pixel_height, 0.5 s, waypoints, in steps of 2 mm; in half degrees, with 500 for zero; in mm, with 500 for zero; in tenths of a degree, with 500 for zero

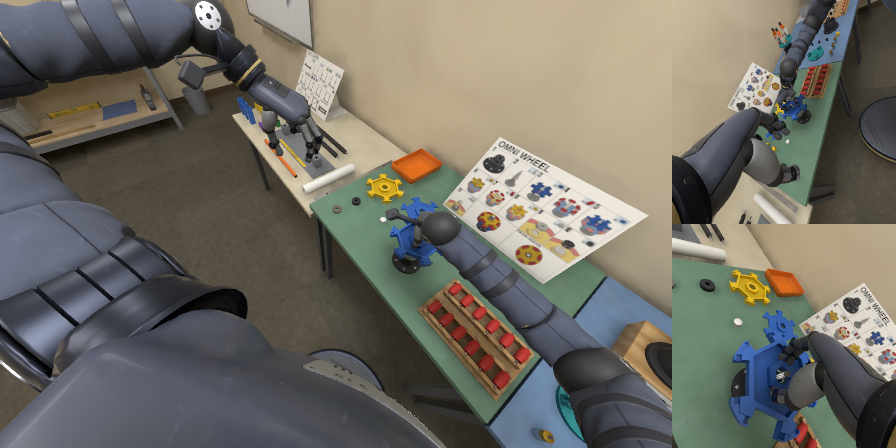R 245 572 360, 1 100 0, 42 0 91, 43, tips 15 18 124, 24 76 125, 6 76 125, -10 42 56, -22 42 51. L -88 292 395, 1 100 0, -98 1 18, 49, tips 15 -15 124, 24 -79 126, 6 -79 125, -10 -41 66, -22 -40 59. Base. Camera 1522, 0 81 58, 100 0 0

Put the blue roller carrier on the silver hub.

R413244454501499499485t501520496i498489498m499488497r500500500l501499501 L293151615500500500501t500500500i500500500m500499500r500500500l500500499 B500500500
